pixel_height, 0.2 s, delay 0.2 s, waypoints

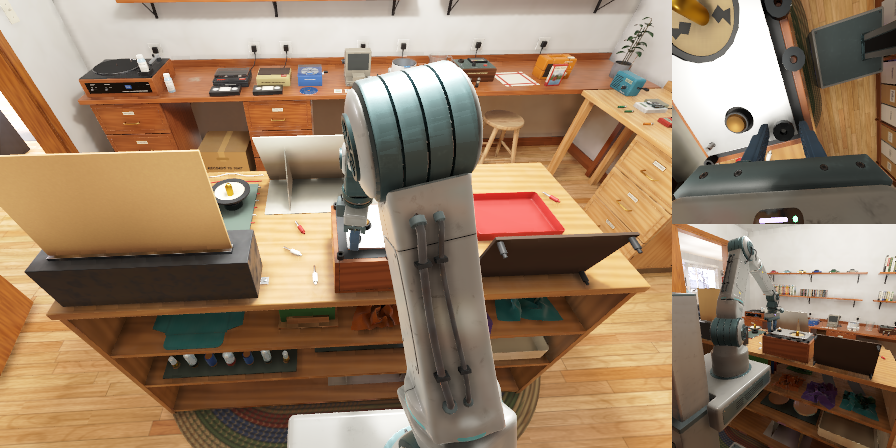R 47 567 528, 0 100 0, -14 0 -99, 42. Base. Head -3 45. Camera 736, 0 70 71, 100 0 0

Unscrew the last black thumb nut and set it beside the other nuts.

R354236169500613500500 B500500500 E501500
